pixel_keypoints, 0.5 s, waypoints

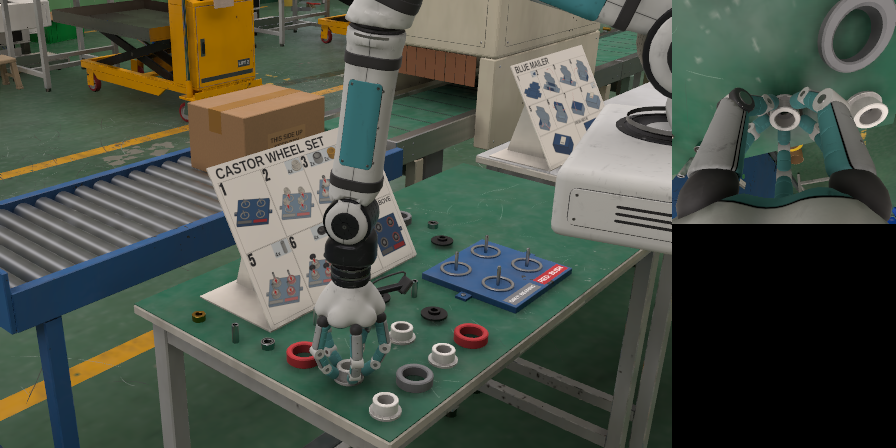R 21 220 1269, -1 92 39, -44 35 -83, 36, tips 0 -24 147, 24 -8 147, 16 22 147, -16 22 147, -24 -8 147. Base. Camera 722, 1 -92 -39

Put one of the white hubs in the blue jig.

R513590495518683489508701501t500511494i483505491m490486492r510486491l516505491
